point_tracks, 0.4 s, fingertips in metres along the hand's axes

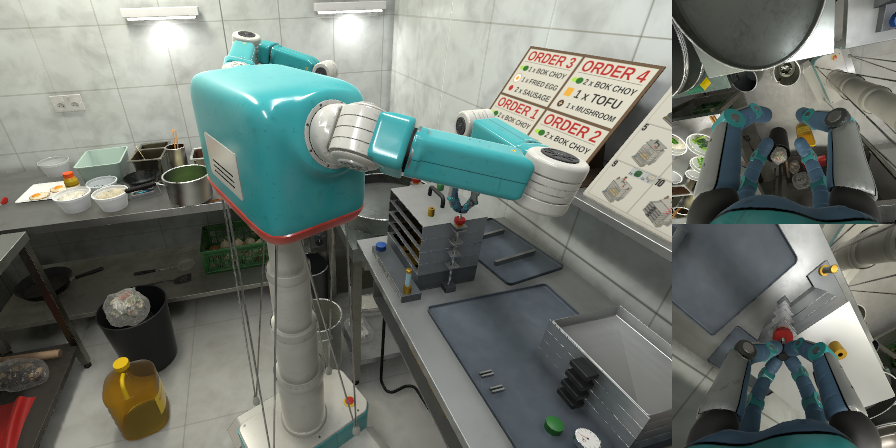R 323 -44 972, 3 86 52, -36 -47 80, 8, tips 0 -12 122, 10 0 122, 0 10 123, -12 0 122. L -30 -315 1346, 2 86 52, 75 33 -57, 40, tips 0 26 123, 26 0 123, 0 -27 123, -27 0 123. Base. Camera 746, -2 -86 -52
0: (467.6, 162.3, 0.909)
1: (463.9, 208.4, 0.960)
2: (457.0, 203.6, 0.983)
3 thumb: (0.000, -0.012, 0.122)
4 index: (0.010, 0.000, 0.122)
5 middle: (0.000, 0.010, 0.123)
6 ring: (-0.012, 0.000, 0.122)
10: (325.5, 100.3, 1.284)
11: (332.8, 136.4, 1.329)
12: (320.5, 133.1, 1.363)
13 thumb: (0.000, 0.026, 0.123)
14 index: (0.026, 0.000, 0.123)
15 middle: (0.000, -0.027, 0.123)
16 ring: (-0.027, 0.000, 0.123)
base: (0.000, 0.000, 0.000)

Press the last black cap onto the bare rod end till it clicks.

0: (467.2, 165.6, 0.911)
1: (462.5, 210.8, 0.965)
2: (457.6, 207.3, 0.981)
3 thumb: (0.000, 0.012, 0.106)
4 index: (-0.019, -0.003, 0.099)
5 middle: (-0.002, -0.020, 0.099)
6 ring: (0.019, -0.003, 0.098)
13 thumb: (0.000, 0.027, 0.122)
14 index: (0.027, 0.000, 0.123)
